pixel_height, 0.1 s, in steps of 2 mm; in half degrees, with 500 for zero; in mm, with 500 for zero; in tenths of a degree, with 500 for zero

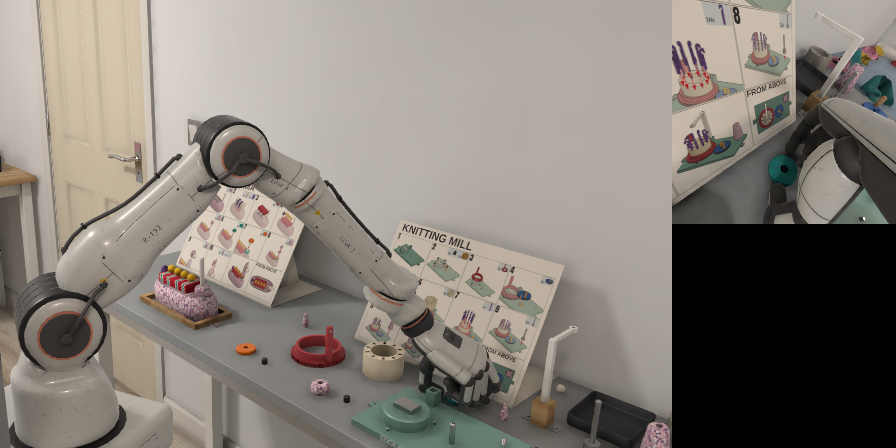R 267 730 1249, 6 98 21, 95 1 -32, 32, tips 22 30 158, 23 103 160, 9 62 105, -14 57 94, -30 56 85. Base. Camera 1552, 1 29 96, 100 -3 0

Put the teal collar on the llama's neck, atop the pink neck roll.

R456401409500500500493t501505497i501495497m500500500r500500500l500500500 B500500500
